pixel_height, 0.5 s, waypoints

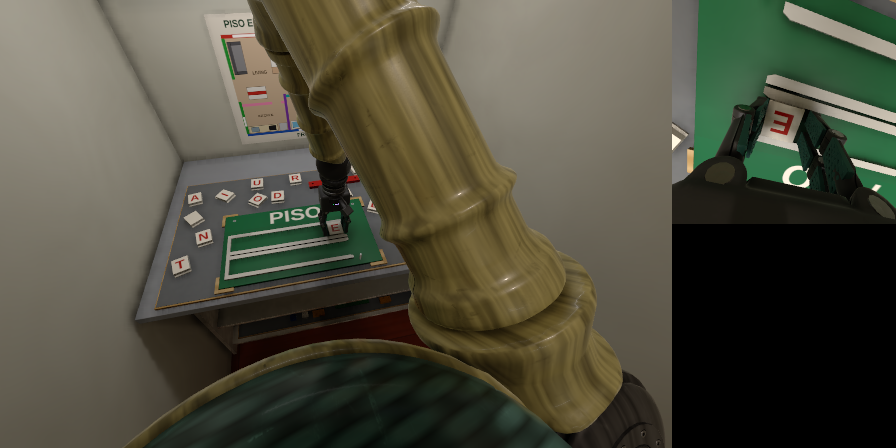R -5 607 540, 0 100 0, -98 0 -21, 51. Head -25 48. Camera 649, 0 74 67, 100 0 0

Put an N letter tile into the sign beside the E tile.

R335214072499500501506 E502499
